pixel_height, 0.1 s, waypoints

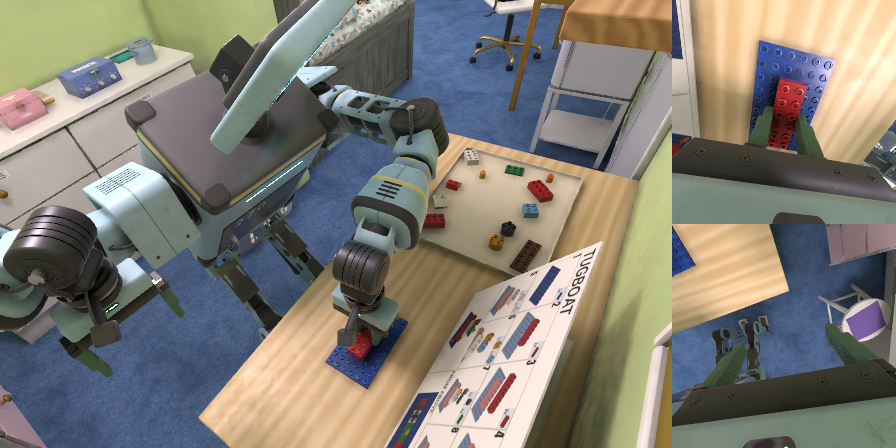R -346 494 276, 0 100 0, -66 0 -75, 110. L -13 681 363, -1 100 -1, -82 0 58, 31. Base. Camera 718, -8 71 70, 99 11 0

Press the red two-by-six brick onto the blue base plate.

R142336224 L366334032500499500469 B500501500
